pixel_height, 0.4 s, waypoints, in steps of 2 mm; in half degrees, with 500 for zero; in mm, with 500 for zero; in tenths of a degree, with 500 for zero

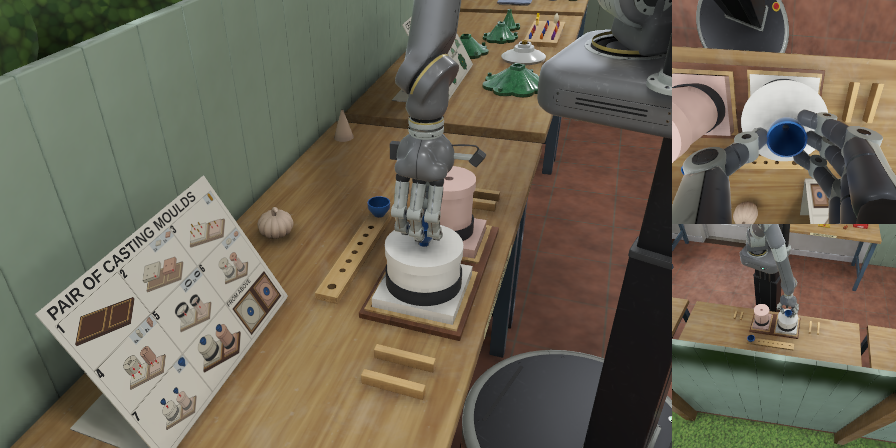R 125 617 953, 0 100 -4, -39 -4 -92, 48, tips 0 -33 175, 30 26 176, 0 38 178, -30 25 176. Base. Camera 1619, -4 54 84, 100 7 0

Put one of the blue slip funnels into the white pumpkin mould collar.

R424224496500500500485t500509498i500500500m500485497r500500500 B500500500
